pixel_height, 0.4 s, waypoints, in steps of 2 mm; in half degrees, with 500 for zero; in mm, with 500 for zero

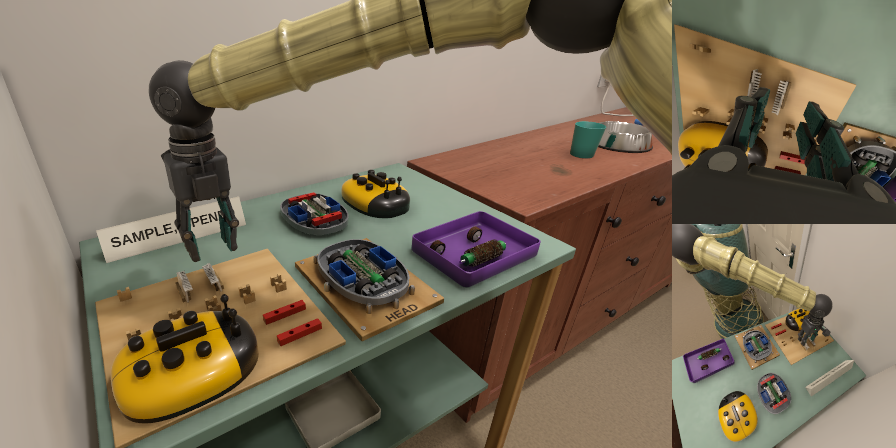R -209 348 564, -1 100 0, 85 1 52, 48. Camera 1244, 0 49 87, 100 1 0

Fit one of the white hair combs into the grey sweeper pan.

R208242445500500500503
